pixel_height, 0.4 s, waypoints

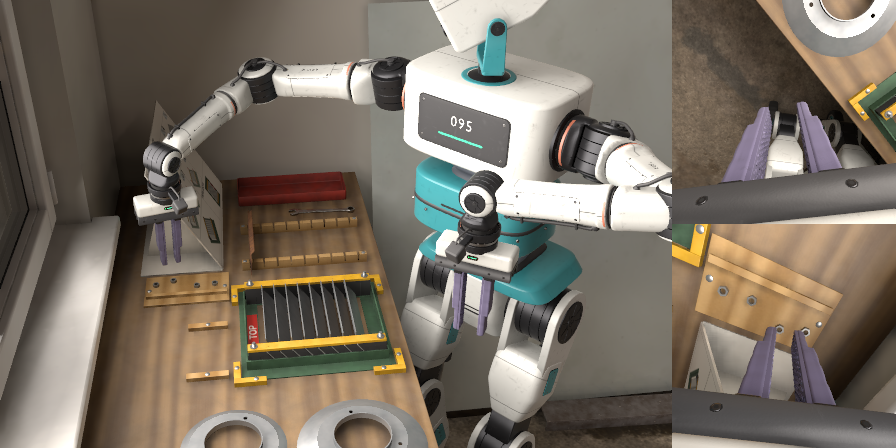R -377 1044 1582, -6 99 10, -92 -2 -38, 19. L 226 917 1173, 0 100 1, -90 0 43, 31. Base. Camera 1135, 0 52 85, 100 1 0

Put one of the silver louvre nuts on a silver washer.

R152266055509481503500 L470322218500500500500 B500500500
